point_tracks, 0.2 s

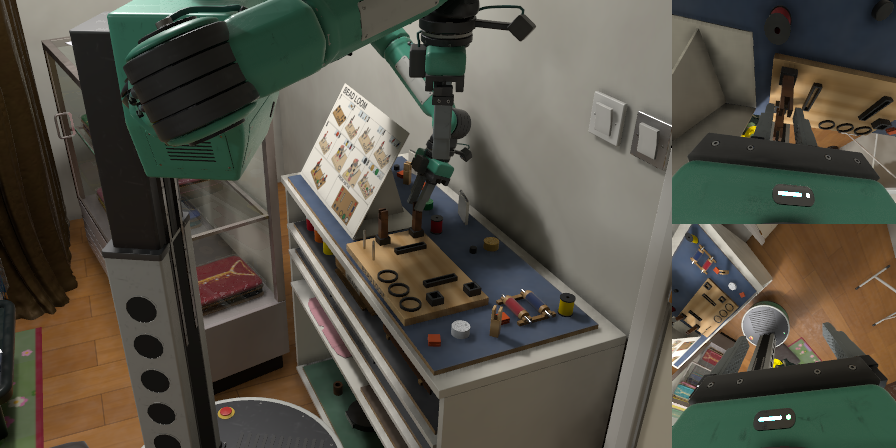R 141 -123 935, 2 87 49, -14 49 -86, 110. L 194 -52 1698, -36 88 33, 36 45 -82, 28. Base. Camera 911, -2 -87 -49
0: (445.5, 40.6, 0.877)
1: (441.1, 113.5, 0.991)
2: (440.0, 149.9, 0.879)
10: (435.3, 156.5, 1.659)
11: (419.9, 205.8, 1.678)
12: (410.9, 197.2, 1.718)
base: (0.000, 0.000, 0.000)

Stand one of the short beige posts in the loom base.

0: (445.2, 40.7, 0.877)
1: (440.9, 113.5, 0.991)
2: (439.8, 150.0, 0.879)
10: (436.8, 147.9, 1.651)
11: (421.7, 198.0, 1.668)
12: (411.8, 188.5, 1.713)
